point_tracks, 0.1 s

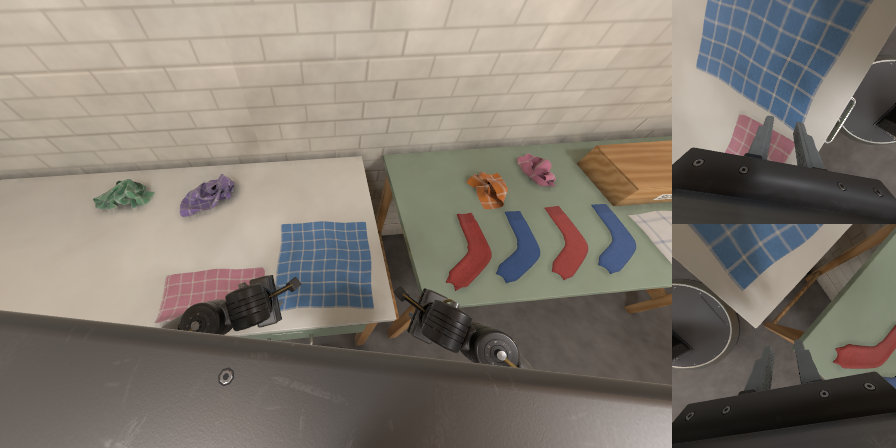R 218 231 679, 4 18 98, 42 -89 15, 29. L -166 202 697, 4 19 98, 25 95 -19, 29. Base. Head 6 57. Camera 1597, 0 -54 -84
0: (429.6, 315.9, 0.561)
1: (411.7, 316.5, 0.676)
2: (418.4, 299.4, 0.683)
10: (261.7, 300.3, 0.579)
11: (277.5, 304.2, 0.692)
12: (273.8, 286.6, 0.702)
base: (0.000, 0.000, 0.000)
head: (0.100, 0.999)

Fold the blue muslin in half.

0: (429.7, 315.9, 0.561)
1: (411.7, 316.5, 0.676)
2: (418.5, 299.4, 0.683)
10: (262.2, 300.3, 0.579)
11: (277.8, 304.2, 0.693)
12: (274.2, 286.6, 0.702)
base: (0.000, 0.000, 0.075)
head: (0.101, 0.999)
